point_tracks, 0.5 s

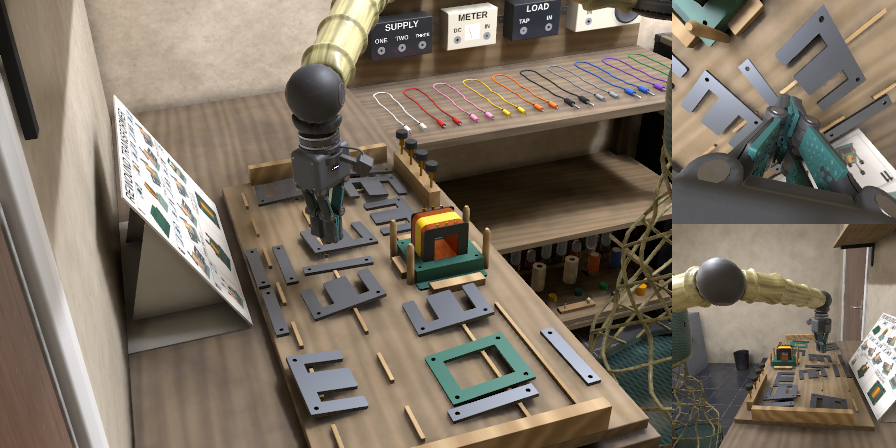R -15 7 1208, 6 86 50, -64 43 -64, 0. Camera 728, -5 -86 -51
0: (320.0, 160.8, 1.148)
1: (329.5, 225.0, 1.215)
2: (321.6, 230.3, 1.202)

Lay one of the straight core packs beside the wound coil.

0: (258.4, 186.6, 1.158)
1: (272.0, 250.2, 1.221)
2: (260.2, 253.0, 1.215)
